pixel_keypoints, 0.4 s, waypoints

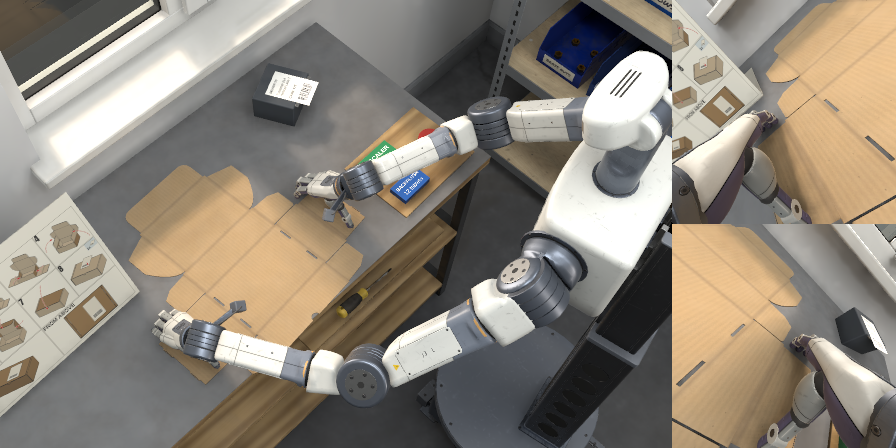R -28 -32 2007, 3 52 85, -81 -49 33, 96, tips 14 -28 113, 21 122 114, 4 123 114, -13 123 111, -29 118 91. L -310 258 1839, 3 53 85, 72 58 -39, 96, tips 15 29 113, 21 -122 113, 4 -124 114, -13 -123 111, -29 -118 92. Base. Camera 2538, 1 -49 -87

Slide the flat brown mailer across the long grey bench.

R487443498510504498470468498t501500500i500499500m500499501r500500501l500501499 L353642500381703500346653500t500500499i500500500m499502502r500500500l499499499 B500500500
